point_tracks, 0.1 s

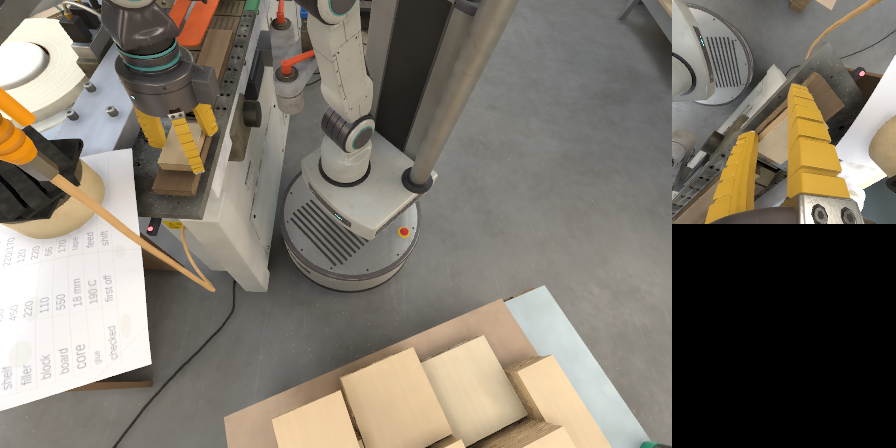R -234 -122 496, -12 50 86, -53 70 -48, 68. Camera 1039, 3 -44 -90
0: (161.3, 78.9, 0.393)
1: (208.6, 131.2, 0.517)
2: (166.9, 163.2, 0.475)

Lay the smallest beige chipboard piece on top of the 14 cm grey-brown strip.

0: (161.2, 79.3, 0.393)
1: (212.7, 128.3, 0.522)
2: (161.5, 167.6, 0.469)
